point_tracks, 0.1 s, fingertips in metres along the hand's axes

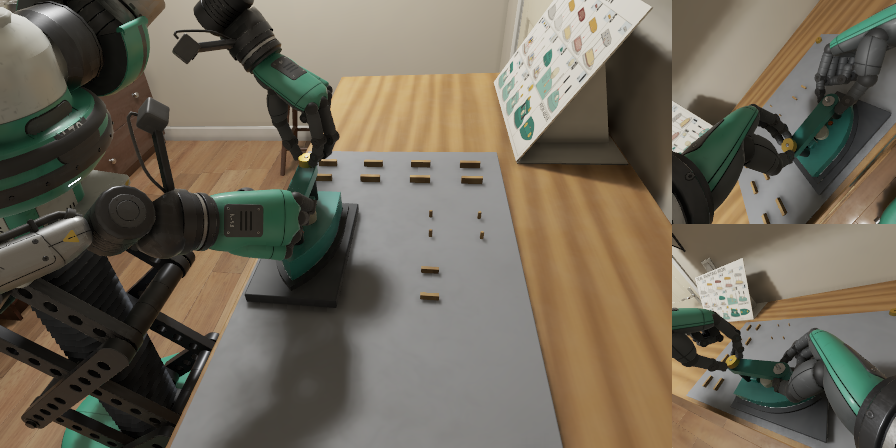R -58 -20 571, 20 -4 98, 98 3 -20, 13, tips 14 27 124, 15 64 125, 7 45 63, -10 43 56, -22 42 51. L -44 -102 642, 10 79 60, -87 -22 44, 15, tips 15 -33 124, 23 -64 125, 6 -62 124, -10 -43 56, -22 -42 51. Base. Camera 442, -9 -80 -60
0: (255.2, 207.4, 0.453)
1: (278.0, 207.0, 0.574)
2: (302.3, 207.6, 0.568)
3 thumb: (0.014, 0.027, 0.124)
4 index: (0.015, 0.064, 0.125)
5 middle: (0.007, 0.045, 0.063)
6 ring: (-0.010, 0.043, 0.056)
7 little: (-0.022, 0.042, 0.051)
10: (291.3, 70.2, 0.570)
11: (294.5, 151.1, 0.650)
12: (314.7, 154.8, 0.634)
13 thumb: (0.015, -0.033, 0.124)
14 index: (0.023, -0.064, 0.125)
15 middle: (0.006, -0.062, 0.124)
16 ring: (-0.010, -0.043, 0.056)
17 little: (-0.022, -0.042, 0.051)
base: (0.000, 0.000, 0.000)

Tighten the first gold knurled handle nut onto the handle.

0: (255.3, 207.3, 0.455)
1: (282.7, 207.0, 0.574)
2: (297.6, 207.3, 0.570)
3 thumb: (0.017, 0.047, 0.118)
4 index: (0.018, 0.047, 0.119)
6 ring: (-0.011, 0.042, 0.056)
7 little: (-0.021, 0.042, 0.051)
10: (290.7, 70.0, 0.568)
11: (297.6, 152.1, 0.644)
12: (309.4, 154.3, 0.636)
13 thumb: (0.016, -0.063, 0.110)
14 index: (0.021, -0.046, 0.118)
15 middle: (0.006, -0.048, 0.118)
